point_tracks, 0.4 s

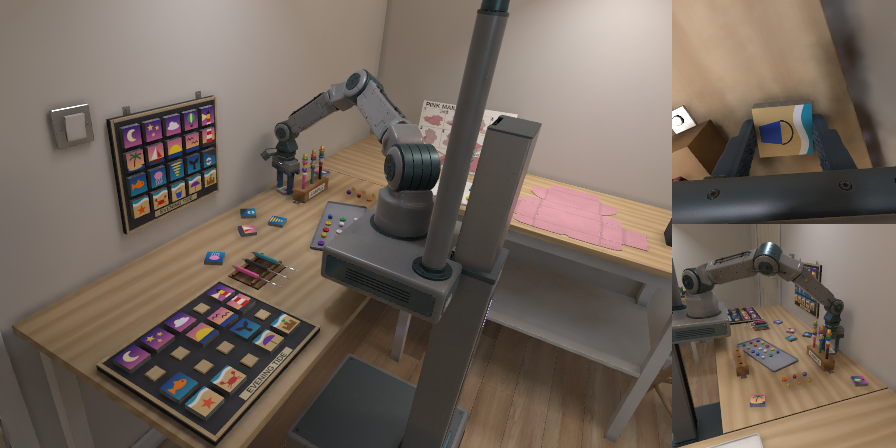R -193 -134 1698, -9 87 49, -66 -42 62, 49. Base. Camera 1536, 9 -87 -48
0: (285.0, 157.4, 1.640)
1: (289.3, 190.8, 1.677)
2: (278.4, 184.0, 1.720)
base: (0.000, 0.000, 0.000)

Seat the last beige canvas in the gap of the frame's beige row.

0: (285.6, 144.2, 1.616)
1: (289.4, 178.1, 1.655)
2: (279.3, 172.1, 1.694)
